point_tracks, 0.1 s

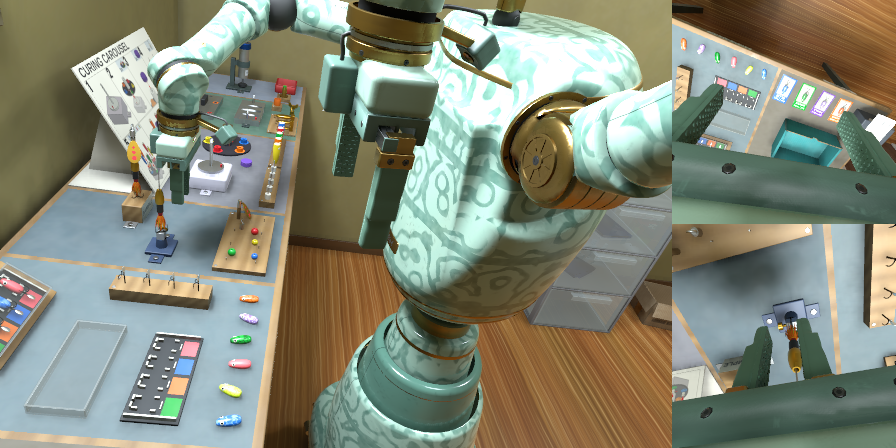R -281 -57 853, -16 83 53, 2 54 -84, 25. L 19 -26 418, -16 83 53, 18 55 -81, 110. Base. Camera 578, 16 -83 -53
0: (178.5, 129.1, 0.790)
1: (182.7, 185.7, 0.872)
2: (176.1, 197.8, 0.834)
10: (386.2, 55.0, 0.354)
11: (374.9, 236.0, 0.365)
12: (342.4, 160.9, 0.471)
base: (0.000, 0.000, 0.000)

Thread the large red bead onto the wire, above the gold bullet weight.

0: (206.0, 132.5, 0.811)
1: (207.7, 187.4, 0.894)
2: (202.4, 199.3, 0.855)
10: (386.5, 54.7, 0.354)
11: (375.1, 235.6, 0.365)
12: (342.5, 160.7, 0.471)
